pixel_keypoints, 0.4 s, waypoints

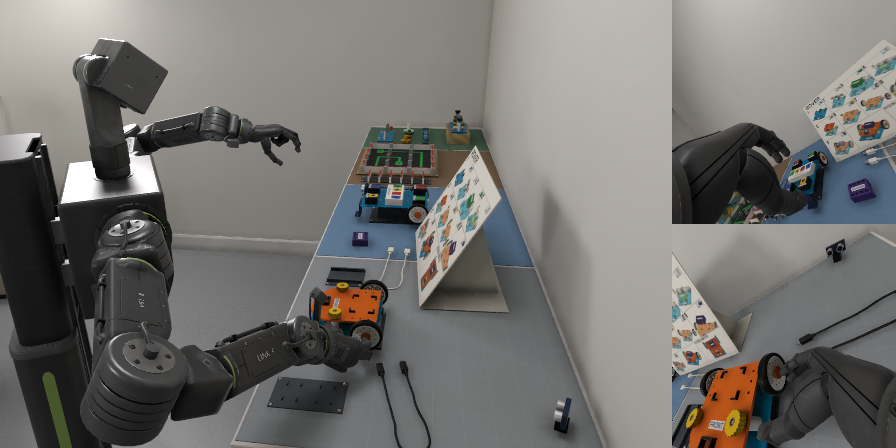R 18 209 1041, -1 -5 100, 88 48 3, 60, tips 13 3 105, 20 77 105, 5 76 105, -8 34 56, -18 33 50. L -125 -181 1449, 55 70 46, -79 62 -1, 44, tips 13 -11 104, 20 -67 105, 5 -68 105, -8 -34 55, -18 -33 50. Base. Camera 645, -1 -92 -38

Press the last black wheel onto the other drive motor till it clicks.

R512683515493643513527671513t500501500i500497500m500499500r500500501l500500499 L424342499441408499462383499t500500500i500500500m500500500r500500499l500500500 B500500499
